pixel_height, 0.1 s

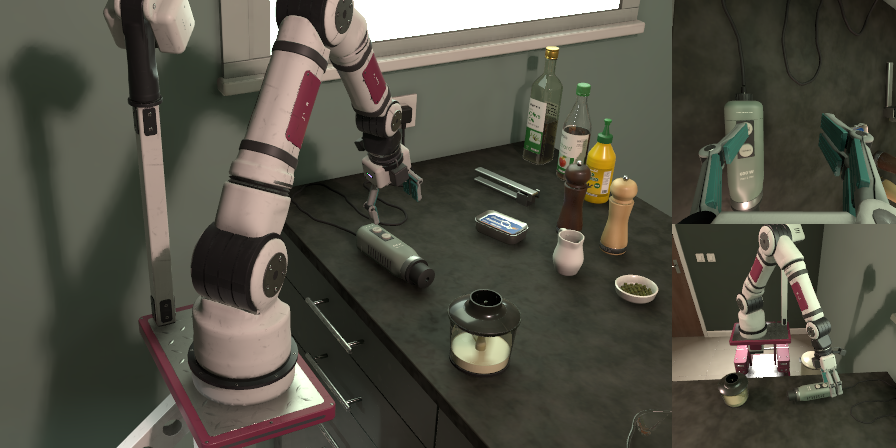R 131 855 1644, 17 92 35, 77 -35 53, 88. Camera 960, 1 48 88, 100 -2 0

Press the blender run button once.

R392204101500500500498
